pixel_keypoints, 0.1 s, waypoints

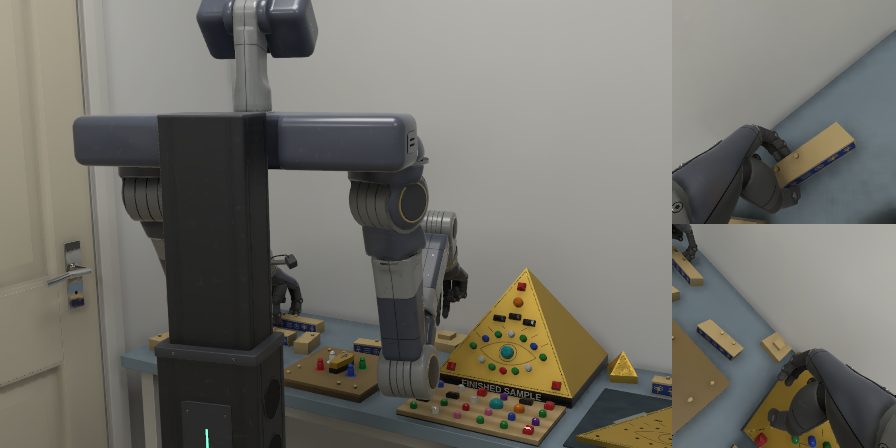R 215 189 1680, 1 98 18, 30 -18 94, 40, tips 15 19 125, 23 74 125, 7 74 125, -10 40 66, -21 39 60. L -126 233 2040, 2 98 18, -55 16 -82, 44, tips 15 -17 125, 24 -76 126, 6 -76 125, -10 -40 66, -22 -39 59. Base. Camera 1423, -2 -98 -18

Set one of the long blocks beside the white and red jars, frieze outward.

R602550500599640498604627502t500500500i500500500m500500500l499500499 L448567500444640503455632497t500491500i500507500m500506500r500500500l500500499 B500500500
